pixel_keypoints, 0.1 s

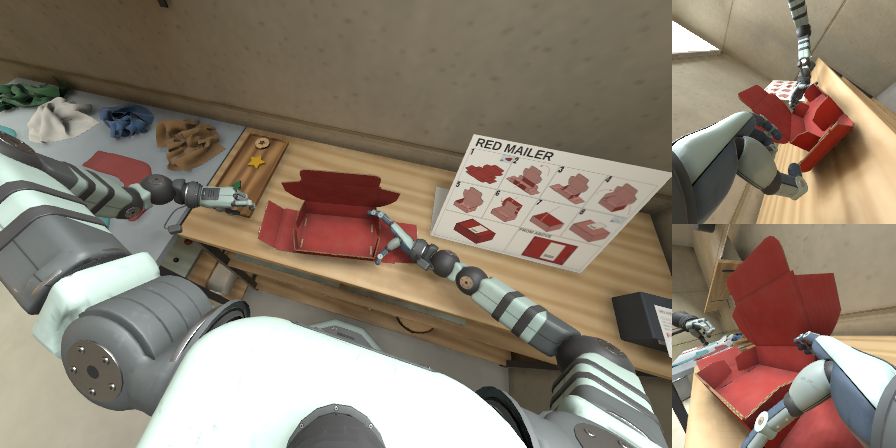R 94 38 681, -94 19 27, -13 -97 23, 81, tips 12 -31 90, 17 109 90, 3 109 92, -9 110 88. L -242 -34 667, 47 30 83, -88 20 43, 25, tips 13 -13 90, 13 -66 91, 5 -37 62, -8 -34 55. Base. Head 17 62. Camera 1462, 0 -47 -88

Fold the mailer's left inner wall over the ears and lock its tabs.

R577507503536546502530493502t500500500i500500500m500500500r498499501 Lt500500500i500500500m500499500r500501500 B500500500
